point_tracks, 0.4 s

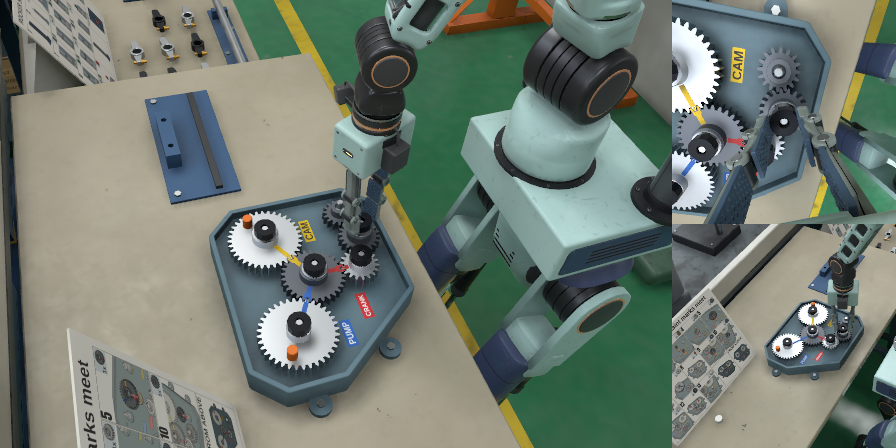R 39 -16 980, -7 65 76, 71 -50 49, 31. Base. Camera 828, 7 -65 -75
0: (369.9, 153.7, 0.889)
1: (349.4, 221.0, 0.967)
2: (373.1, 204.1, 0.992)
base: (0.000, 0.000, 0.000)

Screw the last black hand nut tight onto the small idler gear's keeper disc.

0: (370.1, 153.6, 0.889)
1: (345.8, 223.5, 0.963)
2: (376.5, 201.7, 0.996)
